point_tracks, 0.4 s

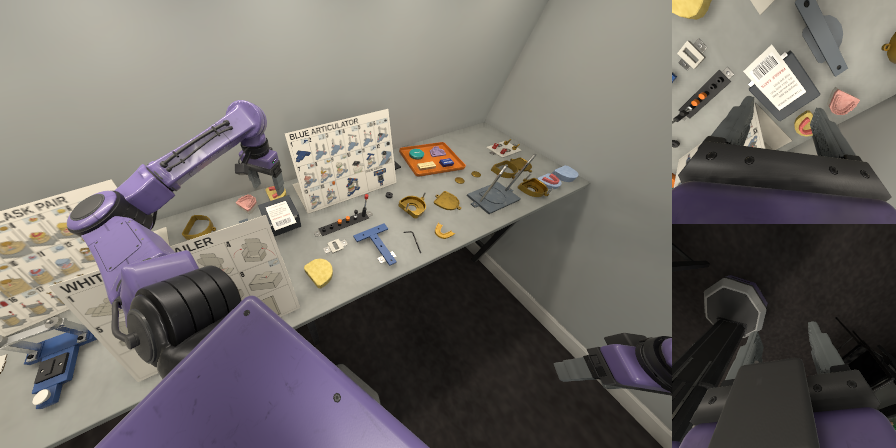R 455 275 408, 0 62 79, 99 12 -9, 63. L -210 -117 695, 0 62 78, -93 -29 23, 75. Base. Head 37 52. Camera 675, 0 -62 -79
0: (660.5, 367.0, 0.313)
1: (560.4, 370.2, 0.412)
2: (610.1, 378.3, 0.404)
10: (256.6, 151.7, 0.601)
11: (254.3, 181.6, 0.706)
12: (280.7, 189.4, 0.683)
base: (0.000, 0.000, 0.000)
head: (0.639, 0.905)

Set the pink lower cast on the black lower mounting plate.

0: (660.2, 366.8, 0.313)
1: (560.3, 370.0, 0.412)
2: (609.9, 378.2, 0.404)
10: (242.7, 156.1, 0.662)
11: (239.5, 189.0, 0.749)
12: (268.5, 183.8, 0.765)
